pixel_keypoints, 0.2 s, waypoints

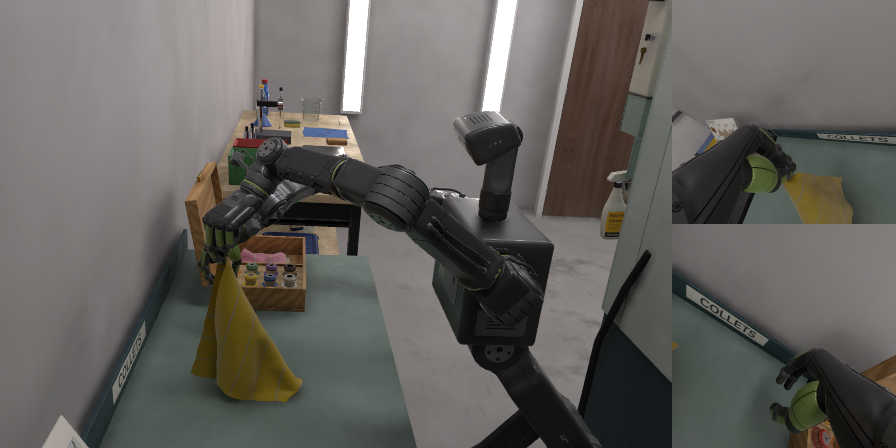R -271 127 1428, -7 94 35, -100 -7 0, 26, tips 15 26 124, 24 67 125, 6 67 125, -10 40 66, -22 39 59. L -227 63 1182, -15 94 32, 70 -13 71, 0, tips 15 -45 124, 24 -49 125, 6 -46 125, -10 -43 56, -22 -42 51. Base. Camera 792, 7 -94 -35

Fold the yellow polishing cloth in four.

R385508500393580500376578500t500500500i500500500m500501501r500500500l501501499 L400457515398542514390544514t504469483i495517492m498515490r500500500l501501501 B520517499
